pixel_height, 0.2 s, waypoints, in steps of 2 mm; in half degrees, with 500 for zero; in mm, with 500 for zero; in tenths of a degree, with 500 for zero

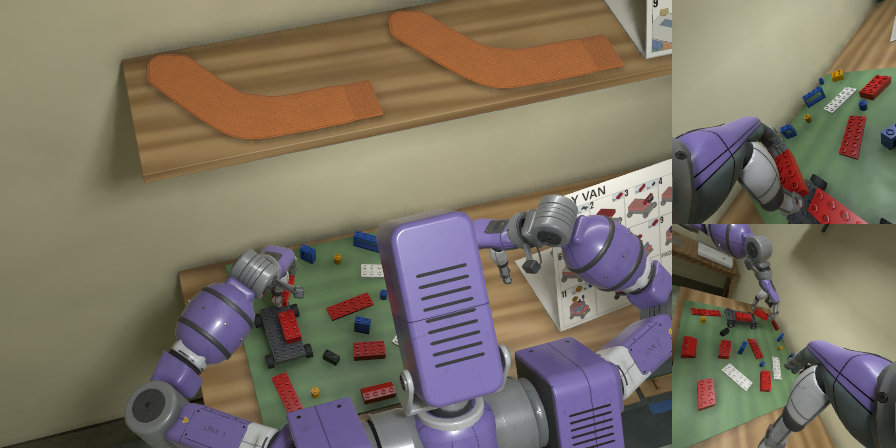R 271 1369 907, 0 100 0, -88 0 48, 96, tips 15 -12 123, 21 106 124, 4 106 125, -13 107 122. L -105 1482 932, 0 100 -1, -23 -1 -97, 59, tips 15 -9 124, 24 -83 126, 6 -83 125, -10 -43 56. Base. Camera 2361, 0 81 59, 100 0 0

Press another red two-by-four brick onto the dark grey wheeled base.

L279293443500480500485t501485499i499507500m500507499r500500500
